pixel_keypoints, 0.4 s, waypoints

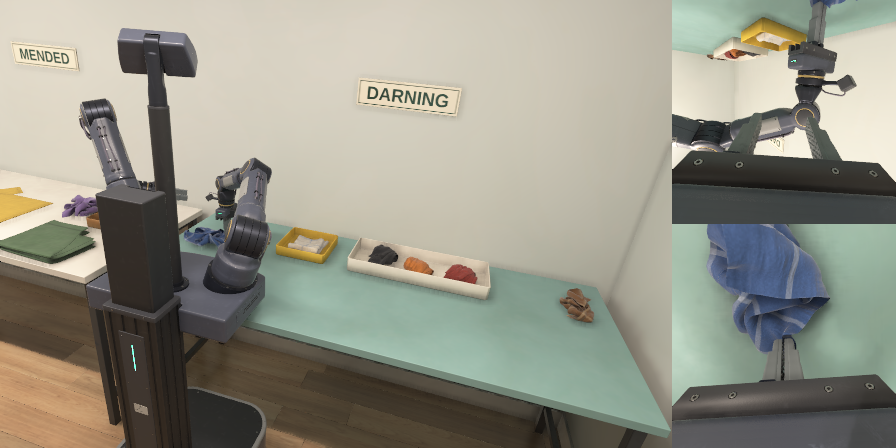R -478 33 1864, -7 92 39, 27 -36 89, 2. L -602 -115 1678, 91 10 40, -33 -40 86, 55. Base. Camera 861, 8 -92 -40

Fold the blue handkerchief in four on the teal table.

R392461490390501488395497494 L316450500348451500349460500 B500500500
